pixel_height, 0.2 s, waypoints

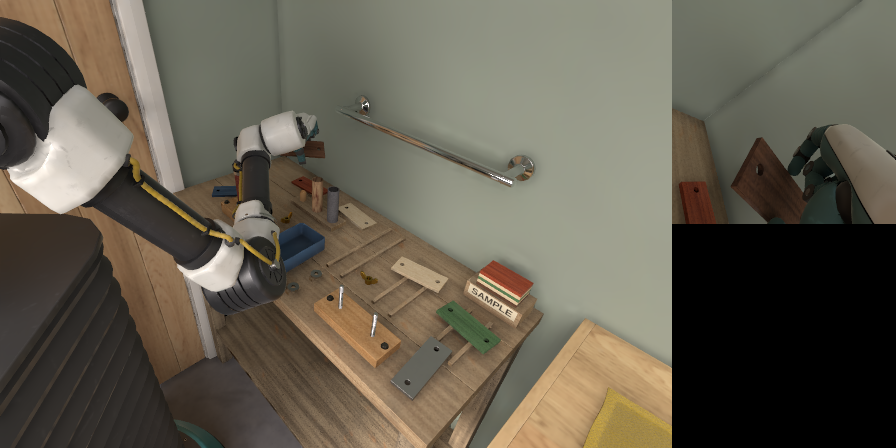R -67 414 886, 24 84 49, -10 -47 87, 26, tips 17 19 108, 17 75 108, 6 45 64, -10 43 56, -22 41 52. Base. Camera 572, 2 59 81, 100 -4 0

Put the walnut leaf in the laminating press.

R302147158500500500485t501517494i503483493m500500500r500500500l500501500 B492508438
